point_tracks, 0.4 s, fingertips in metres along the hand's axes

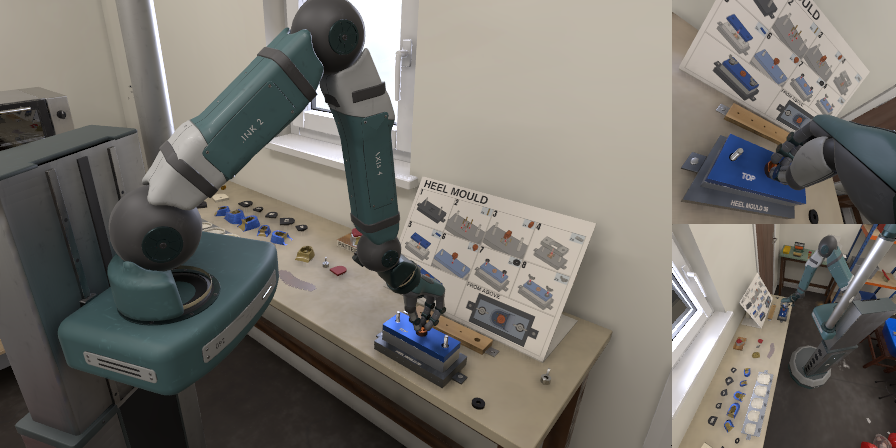R 174 201 960, 2 90 43, 90 -21 39, 3, tips 15 38 125, 24 55 125, 7 56 125. Base. Camera 682, -2 -90 -43
0: (424.4, 271.5, 0.908)
1: (416.2, 324.2, 0.955)
2: (425.7, 320.9, 0.964)
3 thumb: (0.015, 0.038, 0.125)
4 index: (0.024, 0.055, 0.125)
5 middle: (0.007, 0.056, 0.125)
base: (0.000, 0.000, 0.000)

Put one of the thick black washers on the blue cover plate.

0: (425.6, 261.6, 0.898)
1: (412.9, 316.7, 0.941)
2: (430.2, 310.8, 0.958)
3 thumb: (0.015, 0.028, 0.124)
4 index: (0.024, 0.065, 0.125)
5 middle: (0.007, 0.065, 0.126)
